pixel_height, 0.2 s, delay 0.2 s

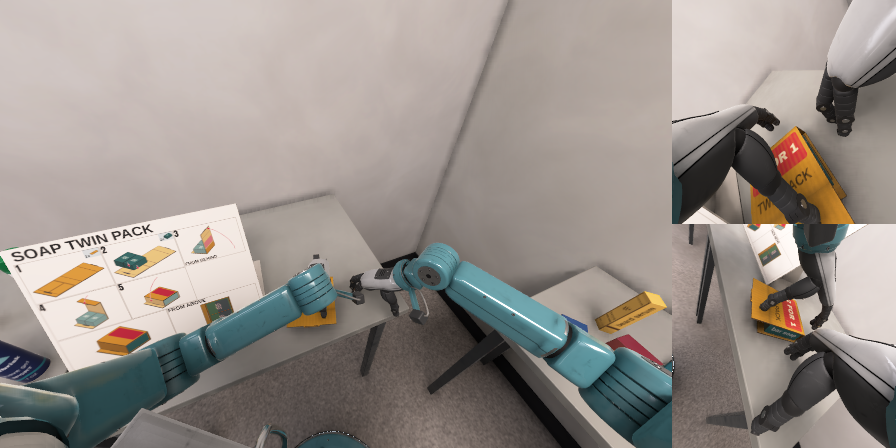R 97 541 288, 5 100 -2, -86 5 51, 96, tips 15 -12 123, 21 106 124, 4 107 125. L -37 537 324, 0 100 5, 10 5 -99, 96, tips 15 24 117, 21 -117 117, 4 -118 118. Base. Head 14 43. Camera 584, 0 68 73, 100 0 0

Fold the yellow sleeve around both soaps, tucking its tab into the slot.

R361279043496491500500t500500500i500500500m500499500 L318289042507483501500t501500500i501499500m500500500 B500500500 E500500
